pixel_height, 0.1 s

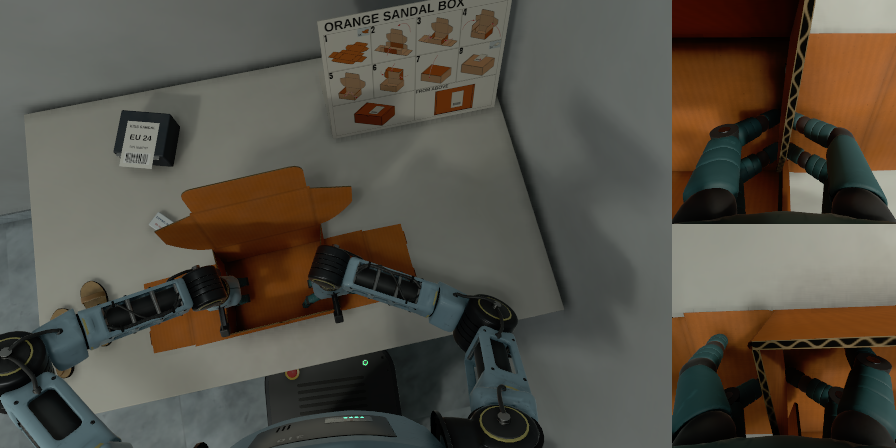R -7 1107 92, 3 99 -12, -98 0 -21, 112, tips 18 -67 131, 19 68 130, -19 7 121, -19 -7 121. L -243 1097 79, 0 100 1, -97 0 -22, 0, tips 18 5 126, 19 -9 129, -19 -7 122, -19 6 121. Base. Camera 1118, 0 98 22, 100 0 0

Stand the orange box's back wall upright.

R333289017500500500490t500506502i500489504m500489495r500511494 L230297007499499500500t500496498i500508496m500512493r500489494 B500500500
